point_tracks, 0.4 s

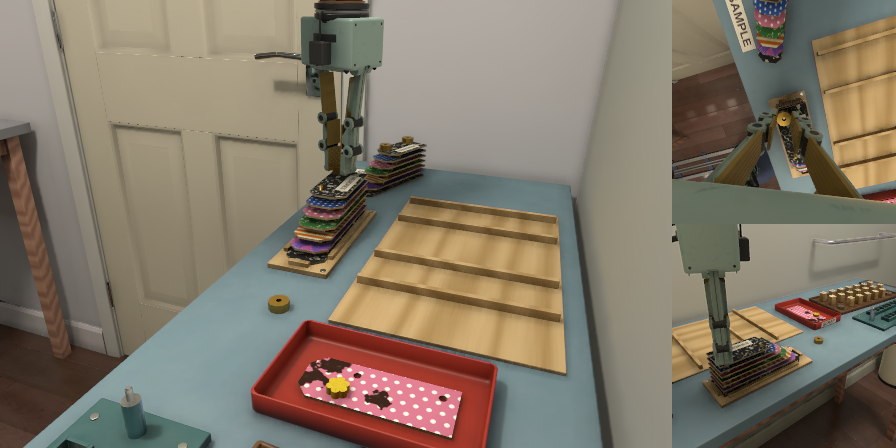R 8 -119 935, -1 91 41, 72 29 -63, 26. Camera 1302, 1 -91 -41
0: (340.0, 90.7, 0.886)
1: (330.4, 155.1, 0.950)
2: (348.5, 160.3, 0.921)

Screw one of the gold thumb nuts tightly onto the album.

0: (340.0, 90.5, 0.886)
1: (328.0, 154.3, 0.953)
2: (351.0, 160.9, 0.917)
